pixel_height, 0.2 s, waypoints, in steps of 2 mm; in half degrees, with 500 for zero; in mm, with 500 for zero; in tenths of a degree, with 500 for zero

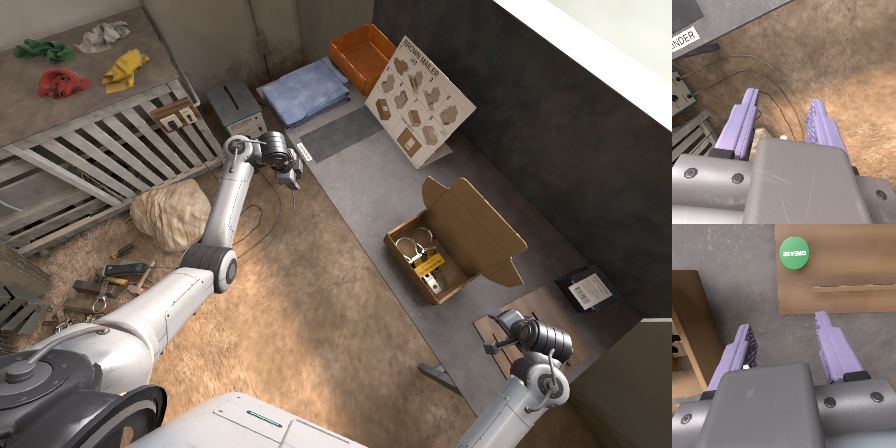R 475 788 -5, 20 97 14, 54 1 -84, 58. L -137 743 449, 11 98 18, -2 18 -98, 48. Base. Camera 1730, 0 93 36, 100 0 0

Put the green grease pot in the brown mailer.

R515320464505501491500 L294178494500500500500 B500500500
